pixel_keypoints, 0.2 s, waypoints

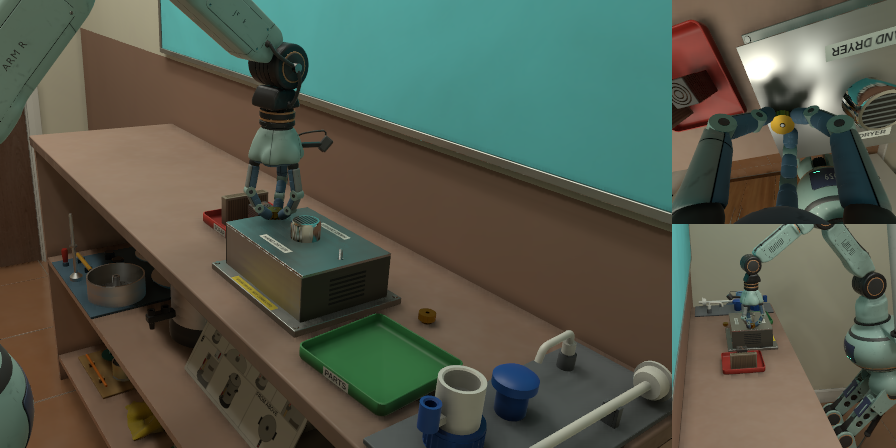R -107 -25 1133, -5 93 37, -14 36 -92, 21, tips 0 -20 146, 15 8 145, -9 15 145. Base. Camera 502, 6 -93 -36

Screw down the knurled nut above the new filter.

R439377501441471504435483499t500496500i502502500m496501500 B500500500
